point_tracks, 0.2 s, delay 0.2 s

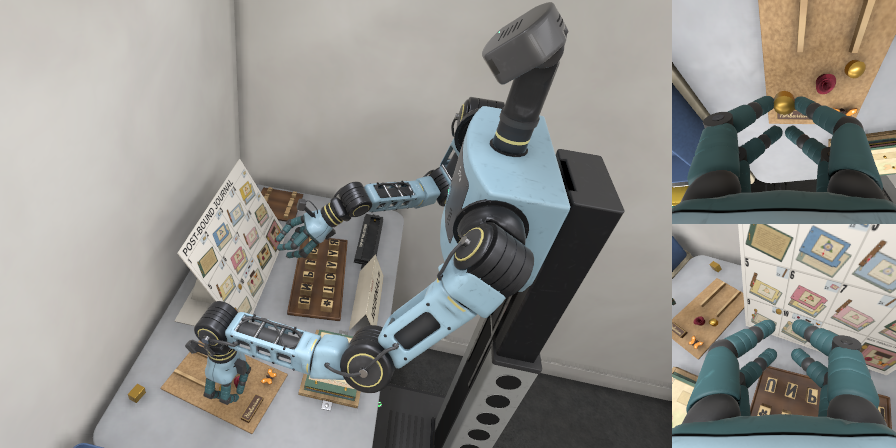R -129 56 1276, -80 53 27, -17 -64 75, 16, tips 19 -16 131, 19 16 131, -19 16 131, -19 -16 131. L -233 367 1087, -2 79 62, 40 -56 73, 18, tips 18 17 130, 19 -17 130, -19 -9 128, -19 9 128. Base. Camera 1083, 9 -76 -64
0: (322.0, 220.1, 1.243)
1: (285.7, 249.5, 1.262)
2: (284.4, 240.0, 1.289)
3: (0.019, -0.016, 0.131)
4: (0.019, 0.016, 0.131)
5: (-0.019, 0.016, 0.131)
6: (-0.019, -0.016, 0.131)
10: (222.7, 355.6, 1.013)
11: (234.1, 382.5, 1.101)
12: (224.5, 396.5, 1.073)
13: (0.018, 0.017, 0.130)
14: (0.019, -0.017, 0.130)
15: (-0.019, -0.009, 0.128)
16: (-0.019, 0.009, 0.128)
base: (0.000, 0.000, 0.000)

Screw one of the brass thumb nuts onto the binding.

0: (322.0, 220.0, 1.243)
1: (285.7, 249.4, 1.262)
2: (284.4, 239.8, 1.289)
5: (-0.019, 0.016, 0.132)
10: (235.1, 346.8, 1.002)
11: (243.4, 376.5, 1.086)
12: (238.8, 385.2, 1.069)
13: (0.018, 0.012, 0.128)
14: (0.019, -0.009, 0.127)
15: (-0.019, -0.010, 0.128)
16: (-0.019, 0.010, 0.128)
